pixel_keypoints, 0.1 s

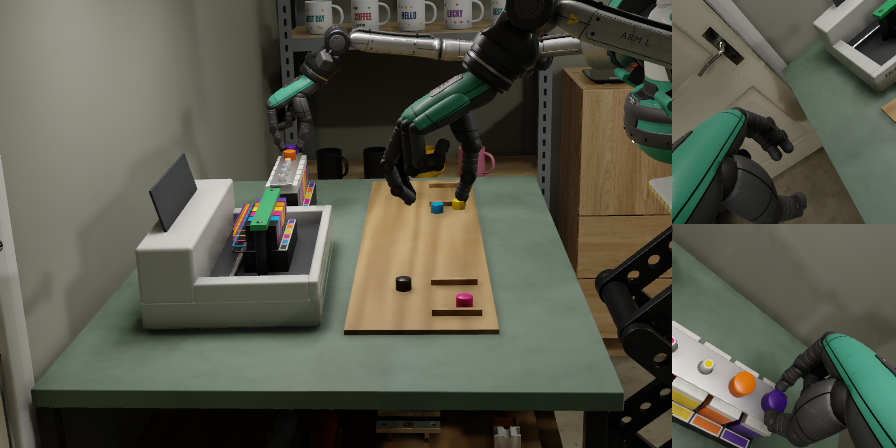R -93 -158 1882, 5 96 28, -100 3 7, 13, tips 15 25 125, 15 60 126, 7 45 63, -10 42 56, -22 41 51. L 111 -38 1067, 5 96 29, 99 -2 -10, 43, tips 15 -18 125, 24 -76 125, 6 -76 125, -10 -40 66, -21 -39 59. Base. Camera 528, -4 -96 -29

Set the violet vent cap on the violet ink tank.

R448288500461378500442379500t500499500i500502500r500500500l501500500 L596288500624447500571449500t500500500i499500500m500499500r500500500l500500500 B500500500
